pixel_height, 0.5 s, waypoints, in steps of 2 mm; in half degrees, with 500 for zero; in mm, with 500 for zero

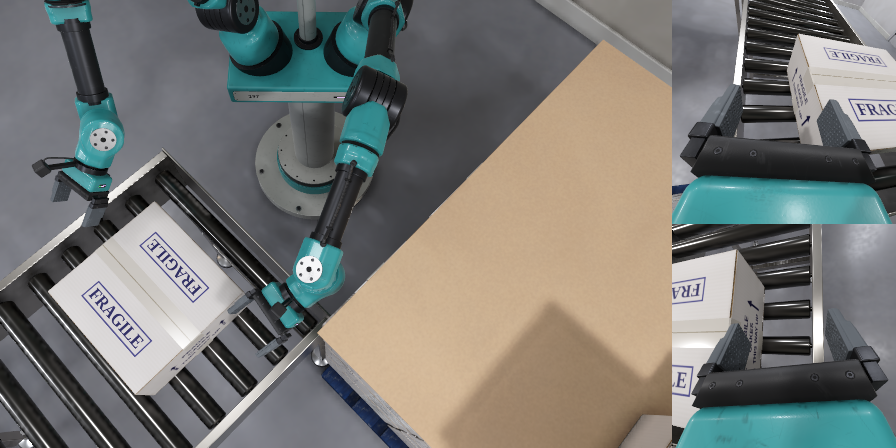R -566 1052 398, -45 57 -69, -80 9 59, 94. L -164 1045 132, -79 25 -56, -58 -4 81, 94. Camera 2102, 1 94 33, 100 -1 0

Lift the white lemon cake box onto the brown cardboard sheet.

R079214514 L251333525500500500500
